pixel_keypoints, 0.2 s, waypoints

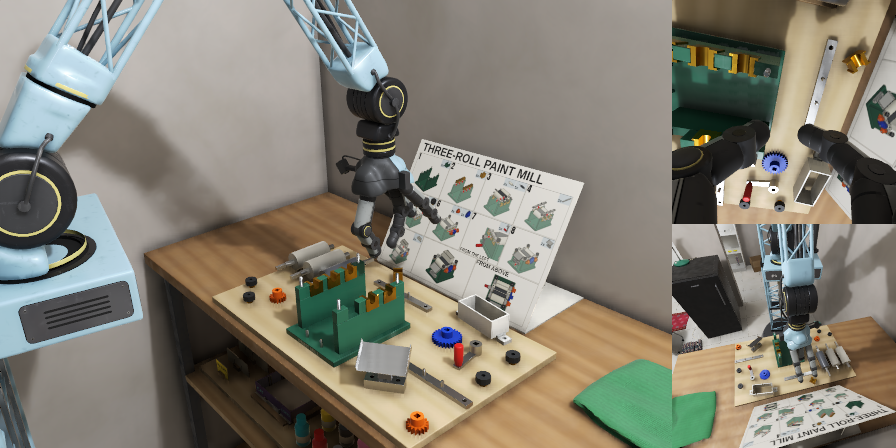R 91 33 1276, 7 92 39, 70 -33 64, 26, tips 0 -26 176, 30 124 157, 0 23 178, -30 125 157. Base. Camera 720, -6 -91 -41

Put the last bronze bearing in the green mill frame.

R547435527550528524551512532t500500500i500500500m500500500r500501499 B500500500
